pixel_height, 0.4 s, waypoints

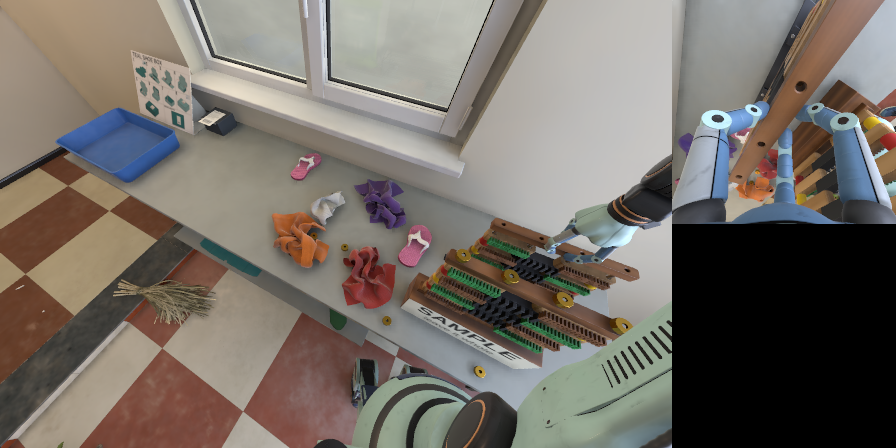R 559 516 263, 1 100 1, -47 1 -88, 31, tips 0 -27 147, 18 12 146, -18 12 146. Base. Camera 774, 0 84 55, 100 0 0

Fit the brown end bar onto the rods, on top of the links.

R554251236500500500485t500510497i500494499m500494499 B500500500
